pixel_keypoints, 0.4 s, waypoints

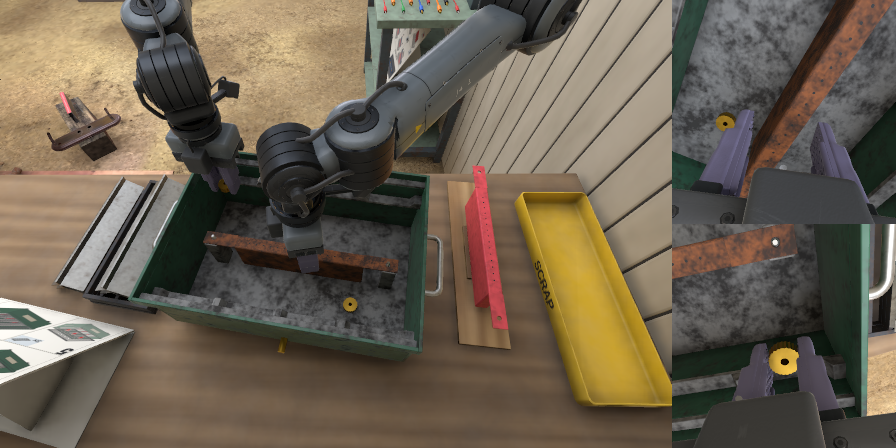R -195 -73 595, 1 52 86, -98 -14 10, 24. L -46 41 549, 1 51 86, -15 -85 51, 50. Base. Camera 640, -1 -51 -86

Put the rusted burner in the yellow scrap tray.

R365361500395439502383436498 L450461515465497512455552513
